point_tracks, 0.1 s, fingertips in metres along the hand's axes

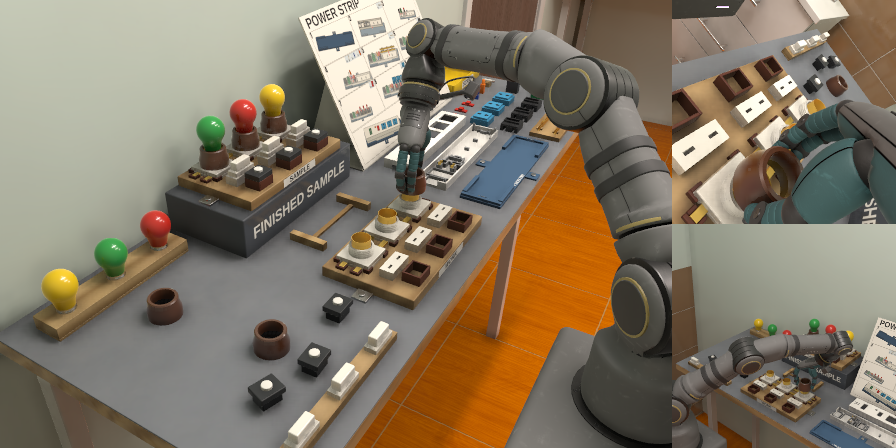R 123 -74 1031, 0 84 54, -38 50 -77, 41, tips 13 12 105, 20 65 106, 5 66 105. Base. Camera 578, 0 -84 -54
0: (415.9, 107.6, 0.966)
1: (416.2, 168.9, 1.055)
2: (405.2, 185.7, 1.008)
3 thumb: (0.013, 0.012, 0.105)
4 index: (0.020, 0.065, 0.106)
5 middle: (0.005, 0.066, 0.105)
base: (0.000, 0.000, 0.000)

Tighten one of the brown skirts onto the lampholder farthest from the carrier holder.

0: (414.6, 109.1, 0.967)
1: (414.4, 172.5, 1.050)
2: (406.1, 185.2, 1.014)
3 thumb: (0.015, 0.029, 0.102)
4 index: (0.019, 0.056, 0.105)
5 middle: (0.005, 0.057, 0.103)
